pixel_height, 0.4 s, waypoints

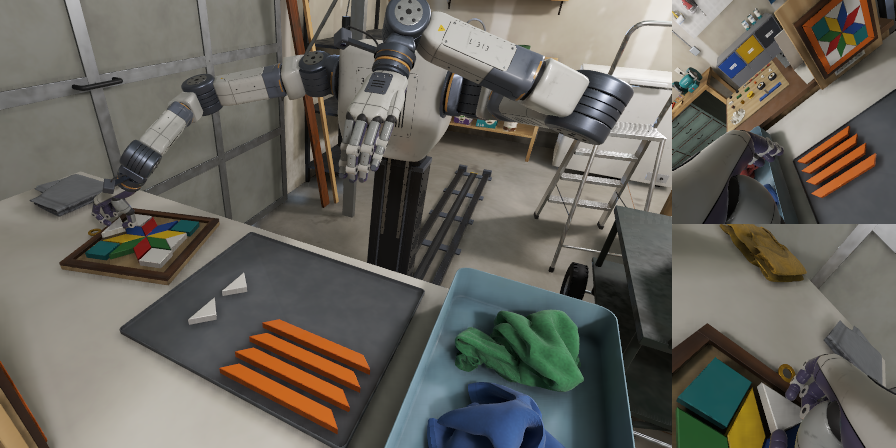R -556 566 891, 0 100 -1, -98 0 18, 21, tips 16 22 107, 17 70 108, 7 45 62, -10 43 56, -22 42 50. L 51 249 620, 0 100 0, 45 0 89, 96, tips 15 12 123, 21 -106 124, 4 -106 125, -13 -107 122, -28 -104 102. Base. Camera 608, 1 52 86, 100 -3 0

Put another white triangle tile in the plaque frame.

R117228038499501500485t499504498i501494497m500499501r500500500l500500500 B500500500
